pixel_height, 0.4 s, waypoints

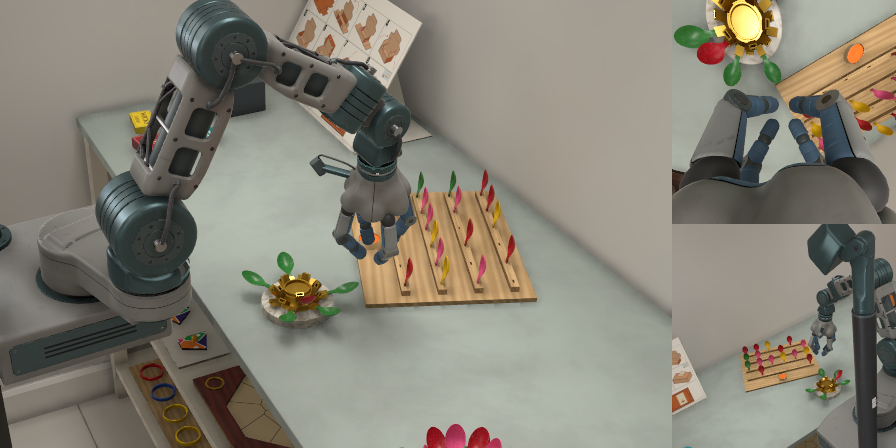R 74 955 1473, 1 98 20, 93 -9 37, 27, tips 0 -23 157, 23 0 157, 0 23 157, -23 0 157. Base. Camera 1085, 1 53 85, 100 -1 0

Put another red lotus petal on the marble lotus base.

R406242106476448483501t500500500i501500500m500500500r500500500 B500500500
